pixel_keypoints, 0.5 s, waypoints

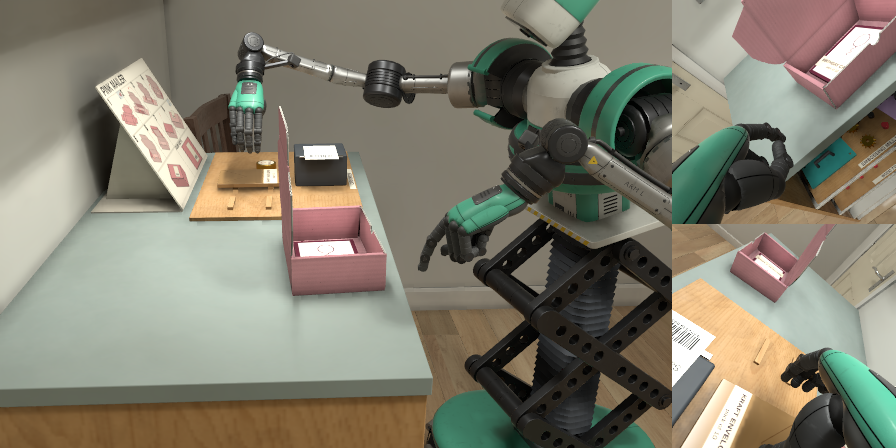R -181 -187 1531, 0 93 37, 2 37 -93, 73, tips 15 4 125, 21 92 126, 4 93 125, -12 95 121, -28 96 106. L 188 66 954, -1 93 36, 100 2 -4, 0, tips 32 -78 95, 29 -110 121, 6 -40 64, -10 -38 58, -22 -38 55. Base. Camera 1347, 1 -93 -36

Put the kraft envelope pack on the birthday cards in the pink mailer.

R416334526419399531417420518t500474493i500523494m500522496r500521495l500516490 L637448500t500501500i500499500m500499500r500500500l501500501 B500500500
